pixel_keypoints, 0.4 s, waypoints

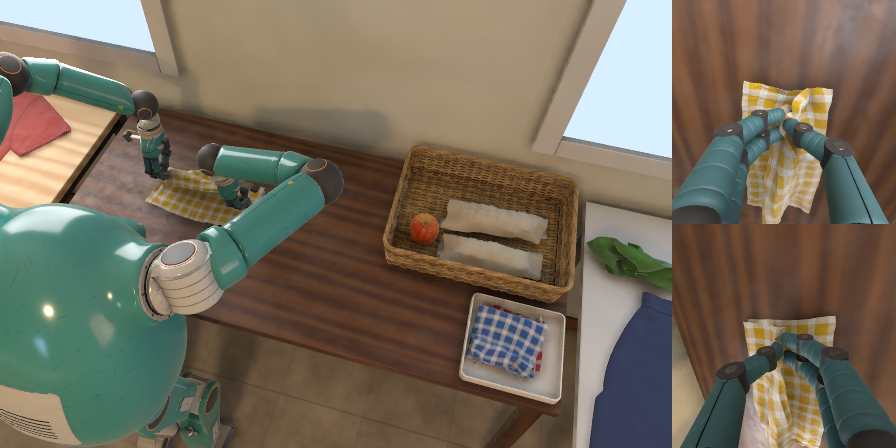R -245 -68 1531, 15 33 93, -28 92 -28, 0, tips 0 -6 146, 12 4 147, -12 3 148. L -476 -142 1590, -3 63 78, 27 -74 61, 0, tips 0 7 146, 12 -7 146, -12 -5 147. Base. Camera 2050, 2 -58 -81

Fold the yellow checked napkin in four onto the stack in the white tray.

R389456498404475499402485499t500510496i500493497m500491496 L318380504325431496321437495t500493497i500505498m500506498 B500500500
